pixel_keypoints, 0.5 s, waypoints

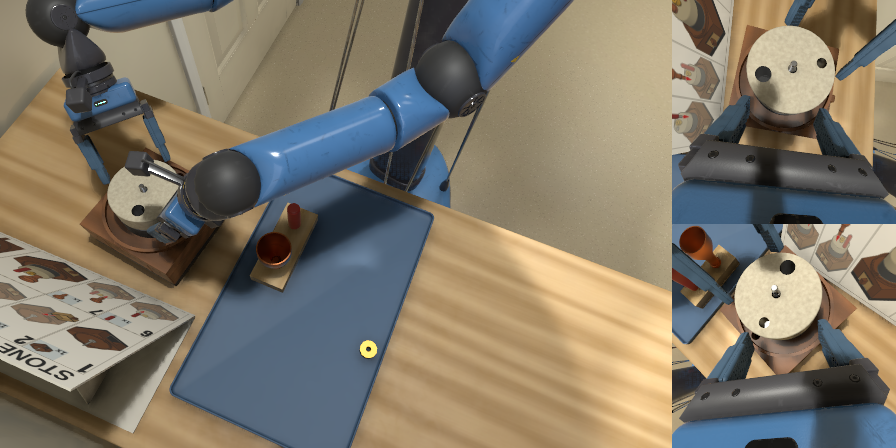R -322 -97 771, 23 81 53, -89 39 -21, 87. L -245 -25 741, -54 10 84, 45 -81 38, 87. Base. Camera 805, 5 -41 -91

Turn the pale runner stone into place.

R266276476320379476277399483 L356456458345447454319501474 B500500500
